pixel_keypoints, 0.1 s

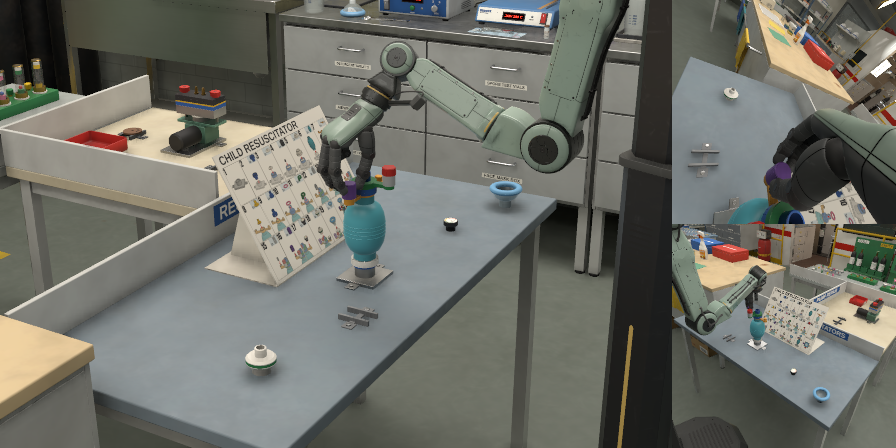R 27 -82 2144, 2 92 39, -91 17 -37, 18, tips 20 37 149, 32 75 150, 8 75 150, -14 52 68. Base. Camera 994, -2 -92 -39

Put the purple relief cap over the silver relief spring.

R511353500518437498507439502t503521494i498488496m499491497r500499500 B500500500
